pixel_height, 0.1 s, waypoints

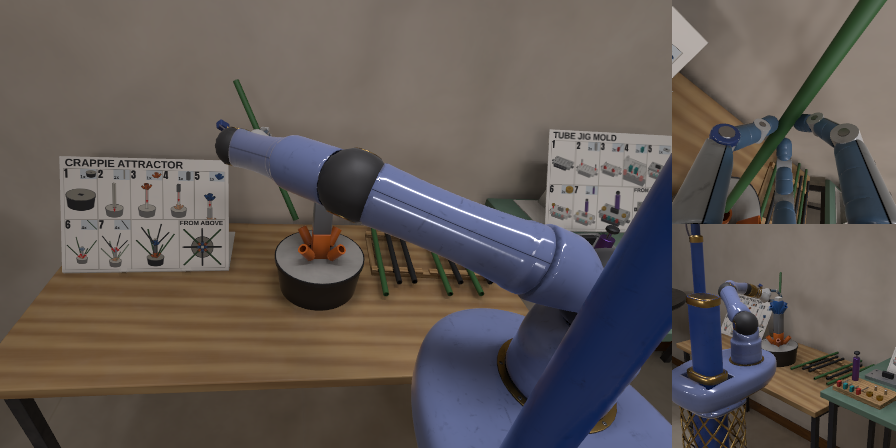R -143 381 923, 10 40 91, 88 -46 11, 21, tips 0 -15 147, 17 11 147, -17 10 147. Base. Camera 704, 5 53 84, 100 -8 0

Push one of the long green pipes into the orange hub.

R268153317499499500486t500516492i494489495m507488495 B500499500
